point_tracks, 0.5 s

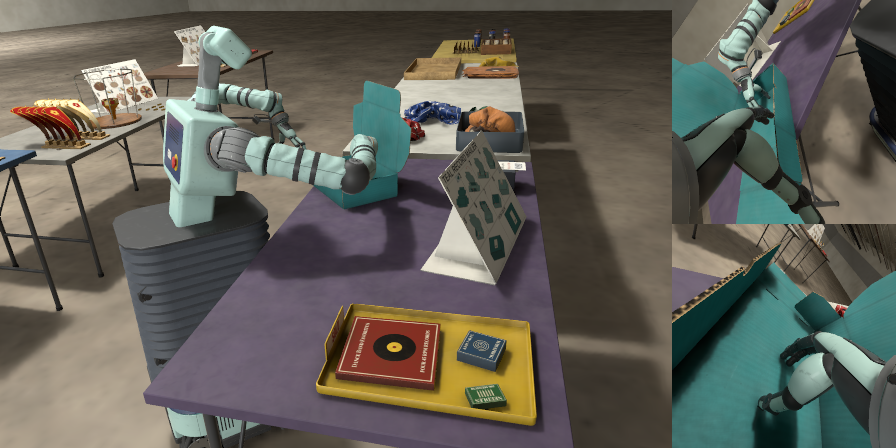R 72 -118 1832, 6 90 43, -15 -41 90, 57, tips 13 5 105, 18 74 105, 3 74 105. L -169 -255 1953, 3 91 41, -73 -26 63, 81, tips 13 32 89, 17 -111 90, 3 -110 91. Base. Camera 698, -6 -90 -43
0: (354.2, 155.1, 1.780)
1: (358.0, 192.7, 1.797)
2: (353.9, 184.7, 1.866)
3: (0.013, 0.005, 0.105)
4: (0.018, 0.074, 0.105)
5: (0.003, 0.074, 0.105)
10: (286.5, 120.7, 1.903)
11: (279.5, 150.8, 1.985)
12: (298.1, 155.7, 1.921)
13: (0.013, 0.032, 0.089)
14: (0.017, -0.111, 0.090)
15: (0.003, -0.110, 0.091)
base: (0.000, 0.000, 0.000)

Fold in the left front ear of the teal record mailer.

0: (354.6, 157.8, 1.784)
1: (358.3, 195.3, 1.800)
2: (354.4, 187.2, 1.870)
5: (0.004, 0.074, 0.105)
10: (282.3, 119.3, 1.924)
11: (277.3, 148.7, 2.010)
12: (291.4, 154.7, 1.936)
